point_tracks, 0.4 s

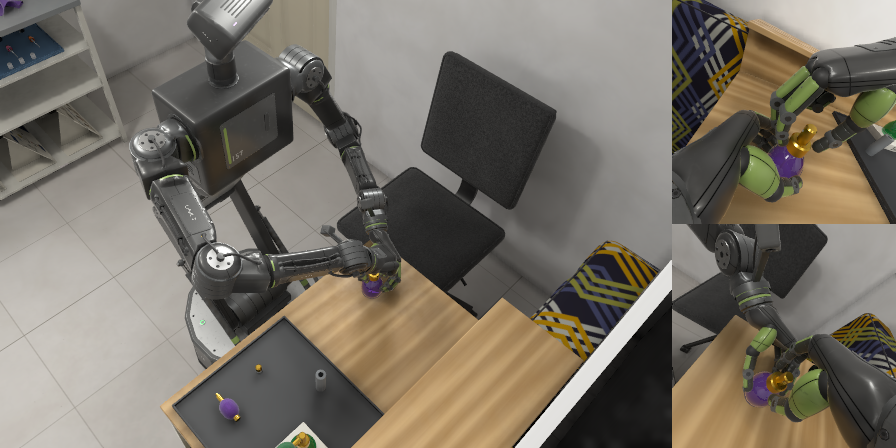R 97 125 1482, -2 59 81, 76 -51 40, 35, tips 15 22 124, 24 72 126, 6 72 125, -10 40 66, -22 39 60. L 98 150 1521, -44 89 -9, -87 -40 28, 48, tips 16 -14 124, 21 -75 125, 4 -78 125, -12 -77 122, -28 -74 109. Base. Camera 1332, 2 -62 -79
0: (377.3, 245.8, 1.385)
1: (365.3, 278.3, 1.471)
2: (381.4, 266.4, 1.493)
3: (0.015, 0.022, 0.124)
4: (0.024, 0.072, 0.126)
5: (0.006, 0.072, 0.125)
6: (-0.010, 0.040, 0.066)
7: (-0.022, 0.039, 0.060)
10: (392.4, 239.5, 1.532)
11: (361.0, 275.4, 1.530)
12: (384.3, 286.5, 1.511)
13: (0.016, -0.014, 0.124)
14: (0.021, -0.075, 0.125)
15: (0.004, -0.078, 0.125)
16: (-0.012, -0.077, 0.122)
17: (-0.028, -0.074, 0.109)
base: (0.000, 0.000, 0.000)

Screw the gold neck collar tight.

0: (378.5, 244.9, 1.386)
1: (371.4, 280.9, 1.466)
2: (374.9, 262.7, 1.499)
3: (0.015, 0.021, 0.124)
4: (0.024, 0.073, 0.126)
7: (-0.021, 0.039, 0.060)
10: (392.4, 239.4, 1.532)
11: (363.5, 276.5, 1.528)
12: (381.7, 285.2, 1.513)
13: (0.016, -0.036, 0.120)
14: (0.021, -0.066, 0.123)
15: (0.004, -0.068, 0.123)
16: (-0.013, -0.073, 0.121)
